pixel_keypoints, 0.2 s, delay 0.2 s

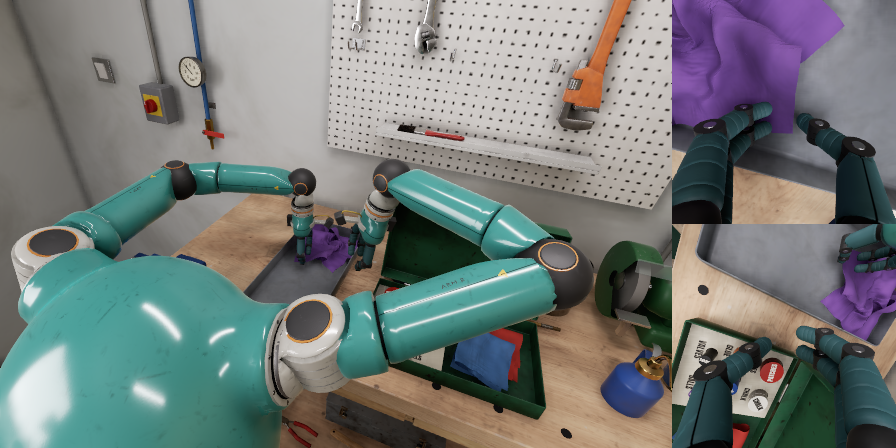R 51 78 814, -23 69 69, -9 -72 69, 25, tips 0 -22 146, 12 21 147, -12 20 147. L -94 88 1019, -4 82 57, -7 57 -82, 25, tips 0 22 146, 12 -20 147, -12 -20 147. Base. Camera 665, 5 -83 -55

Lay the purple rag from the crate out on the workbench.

R536495500522562497519535503t500500500i500500500m500500500 L466497505466554508468542501t500500500i500500500m500500500 B500500500
